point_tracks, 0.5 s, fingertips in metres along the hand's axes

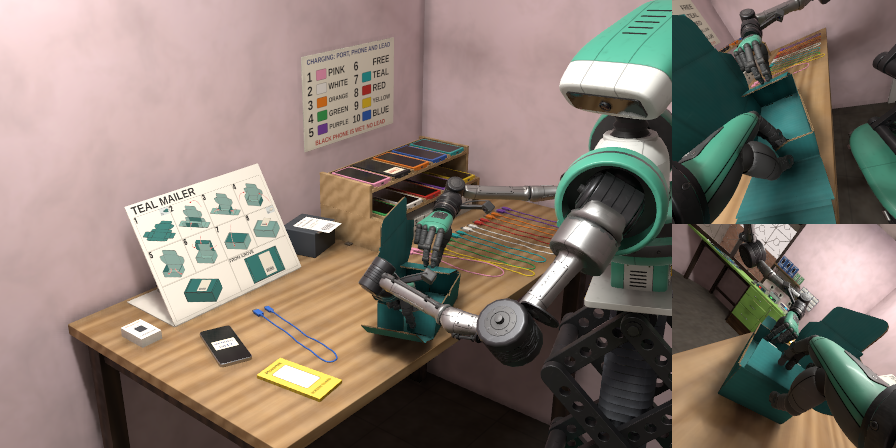R 238 95 1960, -22 97 -5, -36 -13 -92, 43, tips 15 18 124, 24 75 125, 6 76 125, -10 40 66, -22 39 60. L 173 217 1795, 27 85 45, -21 51 -83, 0, tips 15 -39 124, 24 -51 126, 6 -53 125, -10 -43 56, -22 -41 51. Base. Camera 921, -2 -93 -38
0: (442.6, 214.2, 1.966)
1: (435.3, 262.9, 1.989)
2: (429.0, 260.7, 1.931)
3 thumb: (0.015, 0.018, 0.124)
4 index: (0.024, 0.075, 0.125)
5 middle: (0.006, 0.076, 0.125)
6 ring: (-0.010, 0.040, 0.066)
7 little: (-0.022, 0.039, 0.060)
10: (399.3, 275.7, 1.741)
11: (411.3, 322.3, 1.787)
12: (412.5, 316.9, 1.803)
13 thumb: (0.015, -0.039, 0.124)
14 index: (0.024, -0.051, 0.126)
15 middle: (0.006, -0.053, 0.125)
16 ring: (-0.010, -0.043, 0.056)
17 little: (-0.022, -0.041, 0.051)
base: (0.000, 0.000, 0.000)

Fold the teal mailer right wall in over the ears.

0: (443.5, 230.1, 1.938)
1: (432.9, 273.3, 1.993)
2: (427.1, 277.9, 1.945)
3 thumb: (0.016, 0.026, 0.123)
4 index: (0.024, 0.072, 0.125)
5 middle: (0.006, 0.072, 0.124)
6 ring: (-0.010, 0.040, 0.064)
7 little: (-0.021, 0.039, 0.058)
10: (397.8, 279.9, 1.746)
11: (411.1, 326.5, 1.789)
12: (412.3, 321.2, 1.806)
13 thumb: (0.016, -0.049, 0.120)
14 index: (0.022, -0.044, 0.123)
15 middle: (0.006, -0.049, 0.123)
17 little: (-0.021, -0.041, 0.052)
